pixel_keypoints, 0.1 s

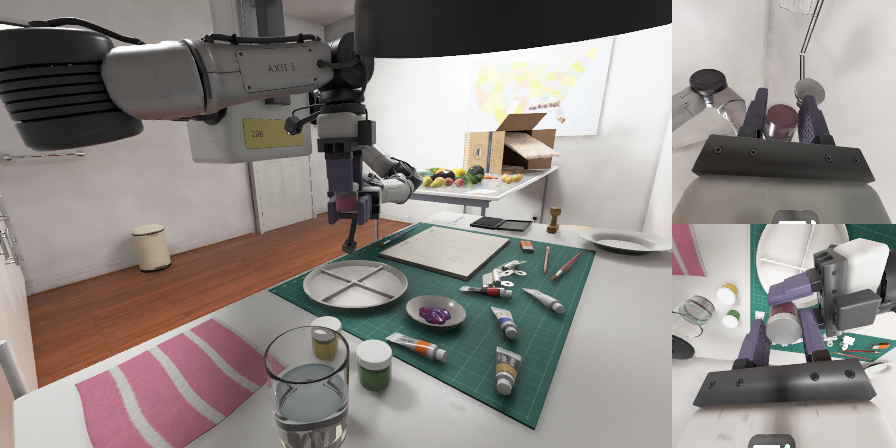R 16 -69 499, 4 96 27, 35 -27 90, 40. L 18 -20 513, -24 28 -93, 97 2 -25, 39. Base. Camera 1042, -5 -96 -27

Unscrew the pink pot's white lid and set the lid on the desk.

R506318500512438506506432494 L522460500524481503496480498 B500500500
